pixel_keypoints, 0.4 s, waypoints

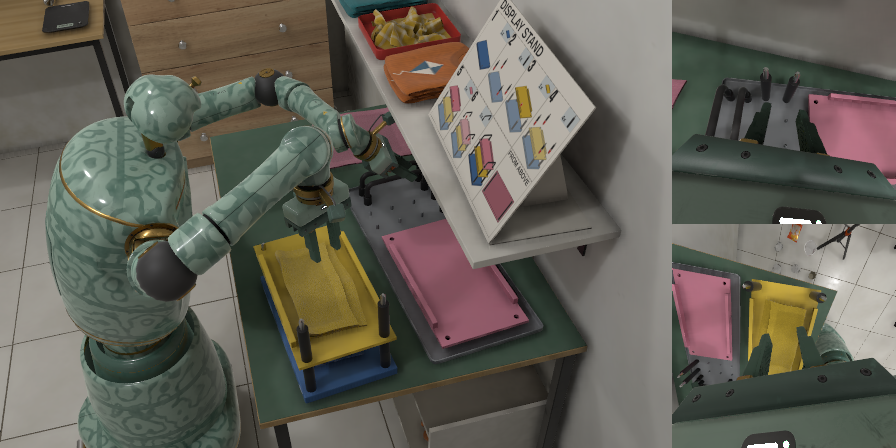R -19 44 1282, 13 78 62, -76 48 -44, 36. L 177 -130 1753, 76 37 54, 19 66 -73, 36. Base. Camera 1237, -7 -74 -67

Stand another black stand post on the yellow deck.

R478455500 L549398499587439499580418499 B500500500
